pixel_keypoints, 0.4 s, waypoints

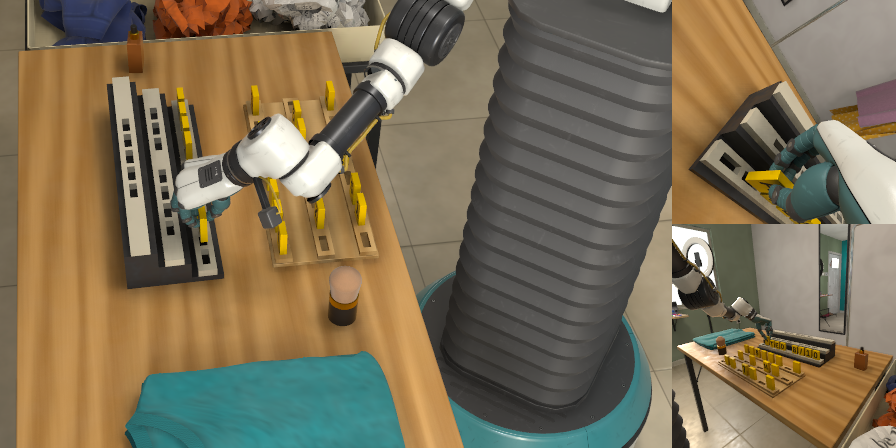R -210 -13 1750, -12 39 91, -98 9 -17, 6, tips 15 35 124, 24 56 125, 6 56 125, -10 43 56, -22 42 51. Base. Camera 1322, 6 -70 -71

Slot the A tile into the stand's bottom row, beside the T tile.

R368444504372491503359493504t501513496i498492497m500494497r500499500l501499501 B500500500
